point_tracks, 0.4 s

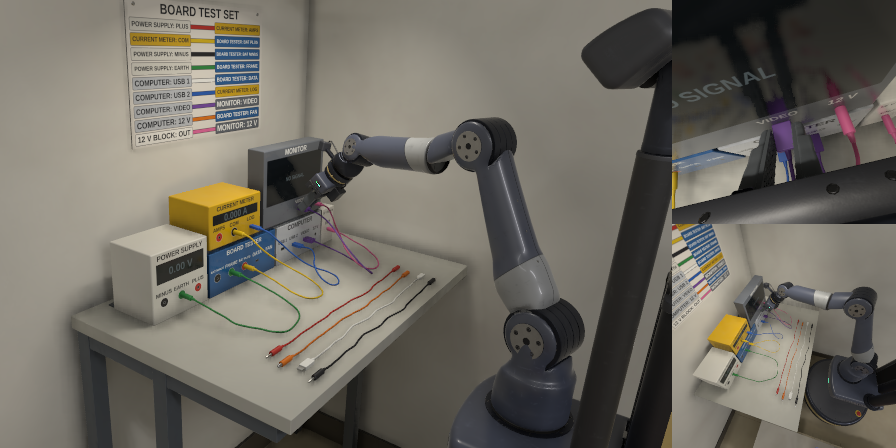R -76 -48 1458, -61 56 57, 54 -24 81, 19. Base. Camera 569, 6 -95 -32
0: (333.5, 175.8, 1.390)
1: (300.7, 205.8, 1.442)
2: (309.5, 202.6, 1.474)
base: (0.000, 0.000, 0.000)

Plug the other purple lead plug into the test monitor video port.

0: (333.7, 175.8, 1.389)
1: (299.2, 206.5, 1.435)
2: (311.3, 202.1, 1.479)
